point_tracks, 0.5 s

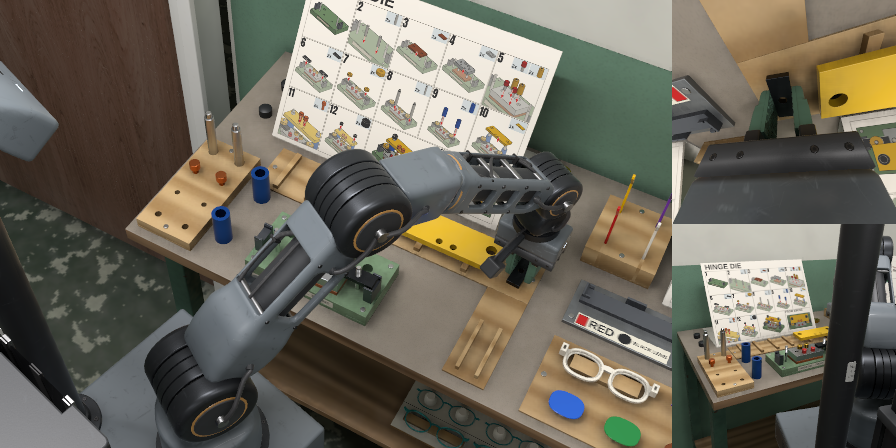R 289 64 1398, -1 62 78, -83 -45 34, 21. Base. Camera 1152, 1 -62 -78
0: (537.6, 215.7, 1.303)
1: (535.1, 270.9, 1.391)
2: (510.8, 258.4, 1.405)
base: (0.000, 0.000, 0.000)

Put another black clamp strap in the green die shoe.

0: (507.4, 195.8, 1.242)
1: (499.7, 252.4, 1.332)
2: (488.7, 244.5, 1.341)
